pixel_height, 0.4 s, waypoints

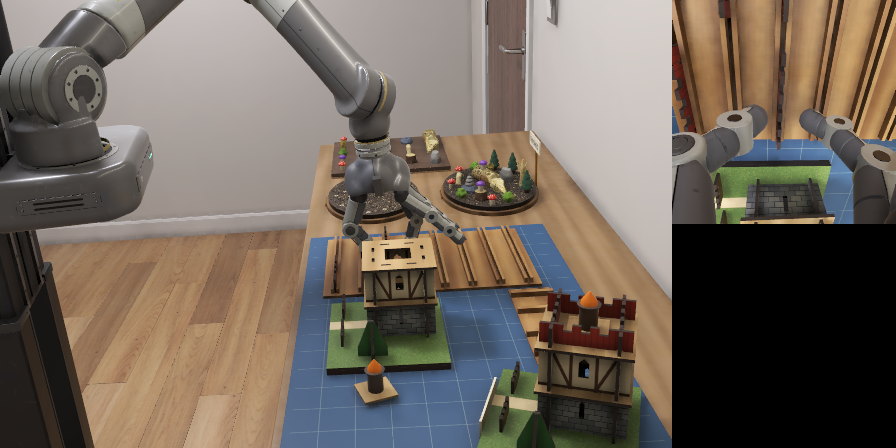R 49 551 1246, 8 100 0, 100 -8 -2, 27, tips 0 -27 176, 30 121 161, 0 24 178, -30 125 157. Base. Camera 624, -3 37 93, 100 8 0

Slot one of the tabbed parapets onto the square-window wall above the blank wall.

R387248070500500500493t500504500i500504496m500496500r500500500 B500500500
